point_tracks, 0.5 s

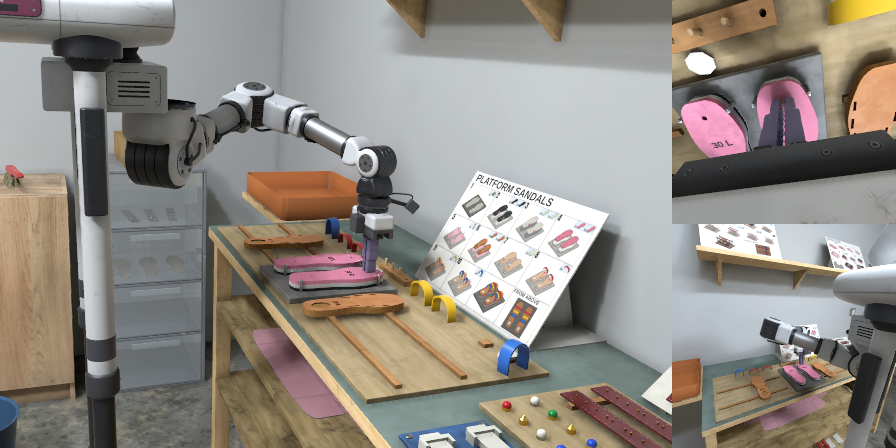R 70 89 1493, -6 97 24, 37 24 -90, 5. Base. Camera 508, 6 -97 -25
0: (372.0, 210.0, 1.464)
1: (365.7, 263.2, 1.504)
2: (370.5, 266.7, 1.482)
base: (0.000, 0.000, 0.000)

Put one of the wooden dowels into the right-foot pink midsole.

0: (372.0, 210.4, 1.464)
1: (364.8, 262.9, 1.508)
2: (371.5, 267.8, 1.477)
